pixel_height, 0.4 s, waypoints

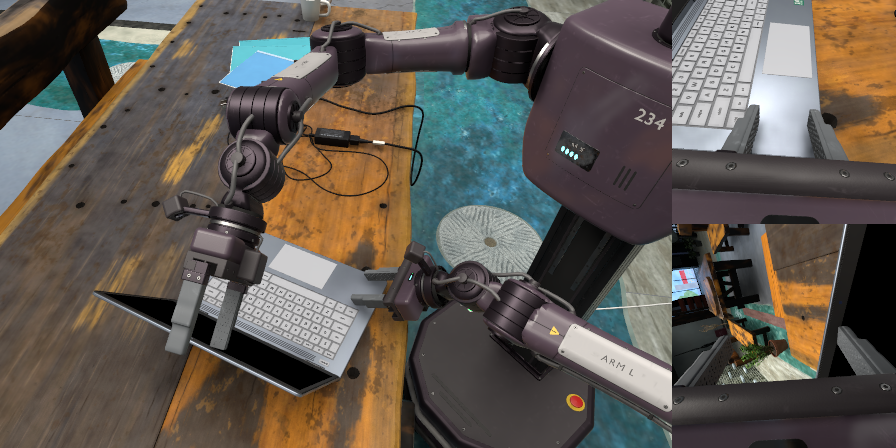R -143 488 269, -24 52 -82, 14 85 50, 110. L 70 701 497, -76 54 37, 44 0 90, 50. Camera 728, 2 73 68, 100 -2 0

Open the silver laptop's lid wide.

R191359227499502500500 L365289020499500498500
